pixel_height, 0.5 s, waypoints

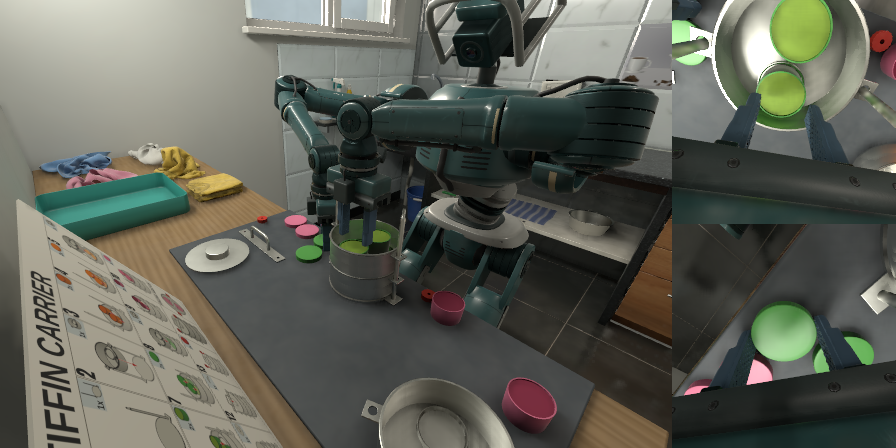R -20 412 697, 0 100 0, 12 0 -99, 62. L 41 293 519, 0 100 0, 71 0 -71, 48. Base. Camera 433, 1 47 88, 100 -1 0

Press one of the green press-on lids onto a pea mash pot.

R333200130499475500490 L381247161500439500474 B500500500
